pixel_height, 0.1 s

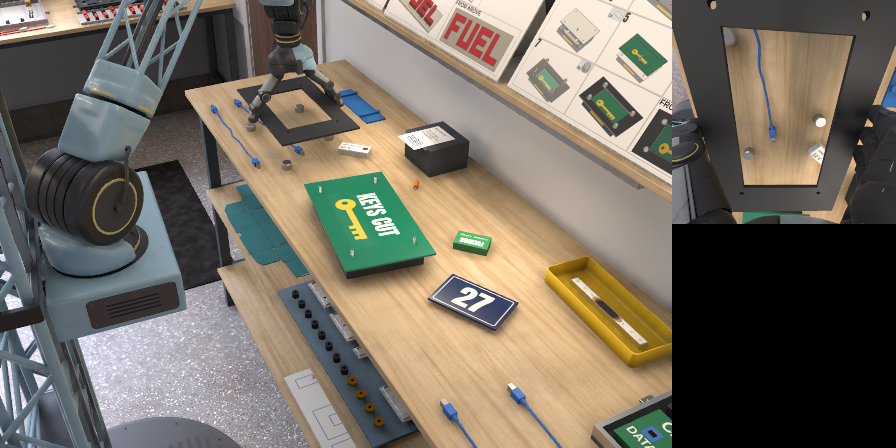R -118 779 1625, 3 100 2, 91 -4 41, 152, tips 0 -111 163, 30 109 165, 0 109 166, -30 109 165. Camera 869, -1 57 82, 100 2 0

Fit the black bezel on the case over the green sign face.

R298112094500501500499t500514508i500492504m500491505r500492504
